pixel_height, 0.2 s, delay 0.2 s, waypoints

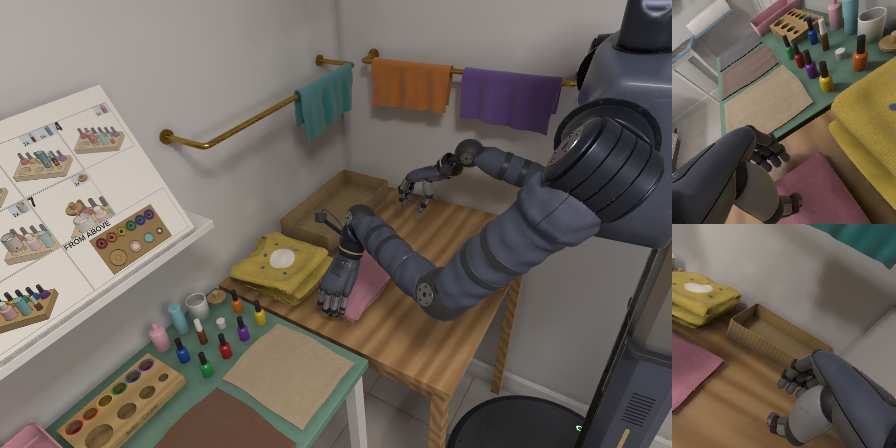R 158 741 1120, -23 97 -5, -82 -17 55, 32, tips 15 23 124, 21 70 125, 4 71 125, -13 71 121, -27 73 109. L -68 815 834, -2 98 19, 56 -14 81, 42, tips 15 -18 124, 21 -75 126, 4 -75 125, -12 -76 122, -28 -78 109. Base. Camera 858, -5 58 82, 100 8 0

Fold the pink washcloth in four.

R411204117500500500499t500499500i500501500m500500500r500500500l500500500 L335301032499499502501t500500500i500500500m500500500r500500500l500500500 B500500500
